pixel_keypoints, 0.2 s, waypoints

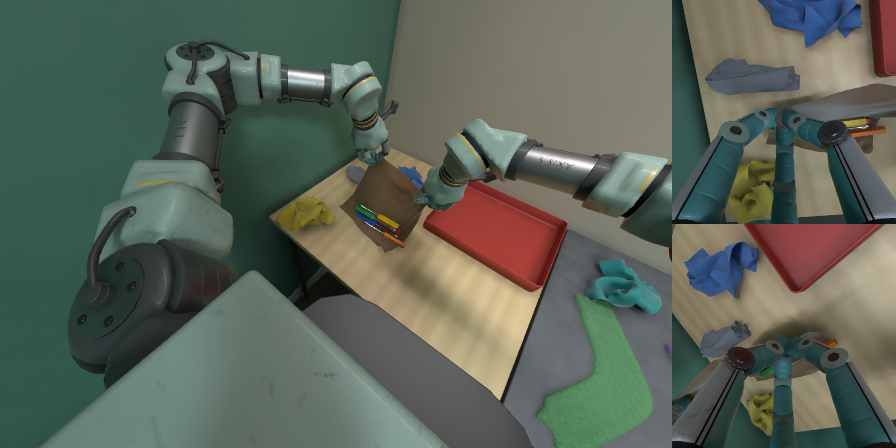R 255 -64 599, 11 25 96, -41 89 -18, 0, tips 0 -1 147, 3 9 147, -13 6 144. L 116 -197 666, 30 32 90, 90 23 -38, 0, tips 0 6 148, 8 -6 149, -6 -3 148. Base. Camera 590, 0 -64 -77

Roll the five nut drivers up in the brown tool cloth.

R610434500596456501592470499t500511494i488486491m507498497 L531358500543401497533399503t500487493i482512489m515508490 B500500500
